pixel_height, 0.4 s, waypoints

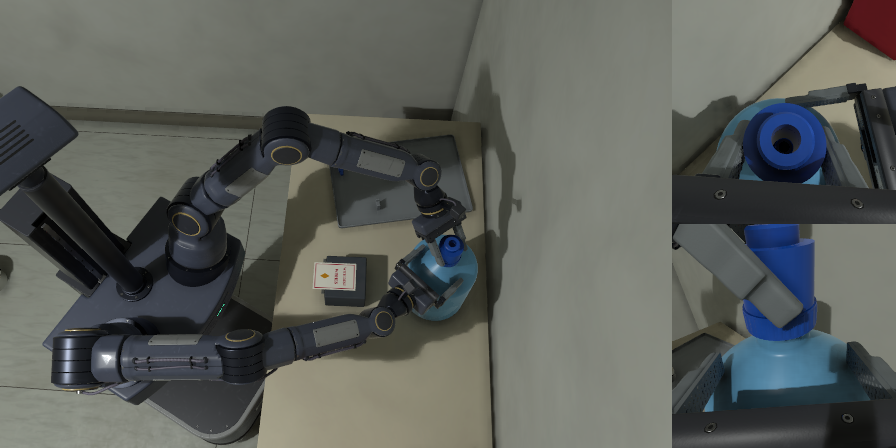R 226 1330 516, 71 20 68, 69 0 -72, 110. L 247 1272 527, 37 77 -53, -83 1 -56, 57. Base. Camera 1565, -2 90 43, 100 2 0

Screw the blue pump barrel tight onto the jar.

R437266226499500502500 L450252292501500500517 B500500500
